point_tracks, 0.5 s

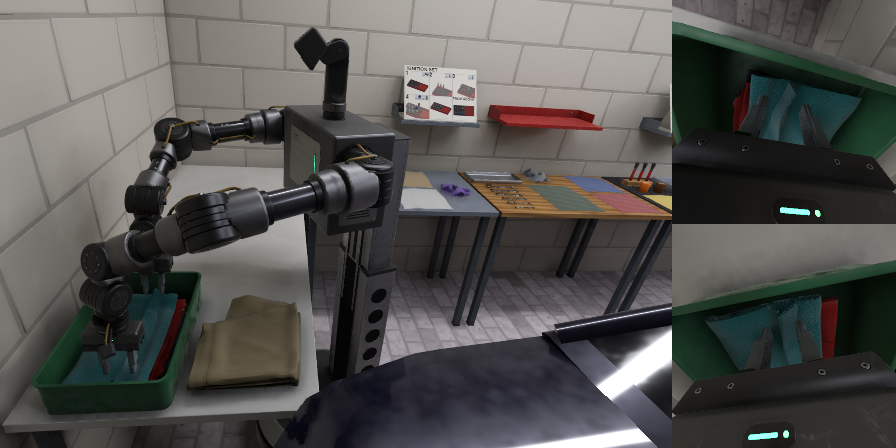R -537 190 1160, -12 88 45, 98 4 18, 32. L -495 329 901, -11 88 45, -98 -3 -18, 45. Base. Camera 1626, 7 -88 -46
0: (148.9, 252.9, 1.105)
1: (143.4, 287.5, 1.155)
2: (162.3, 287.6, 1.164)
10: (111.6, 326.3, 0.847)
11: (103.6, 366.9, 0.895)
12: (134.3, 366.0, 0.907)
base: (0.000, 0.000, 0.000)

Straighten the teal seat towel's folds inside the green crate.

0: (148.9, 252.6, 1.106)
1: (139.4, 287.1, 1.153)
2: (166.2, 287.3, 1.167)
10: (111.4, 326.3, 0.846)
11: (101.6, 367.0, 0.894)
12: (136.2, 365.9, 0.907)
